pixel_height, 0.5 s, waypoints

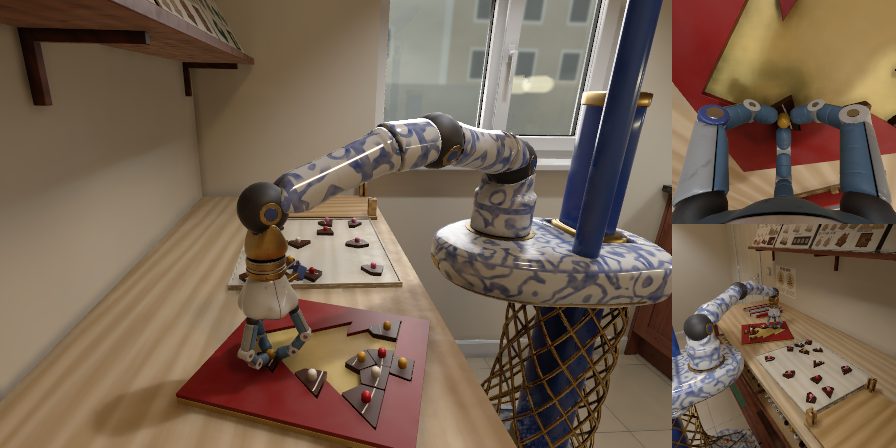R -98 414 545, 1 100 -1, 54 -1 -84, 17, tips 0 -17 133, 14 8 132, -15 8 132. Base. Camera 435, 1 32 95, 100 -2 0

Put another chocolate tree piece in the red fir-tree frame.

R275327058500510500503t500499500i501501501m500500500 B500500500
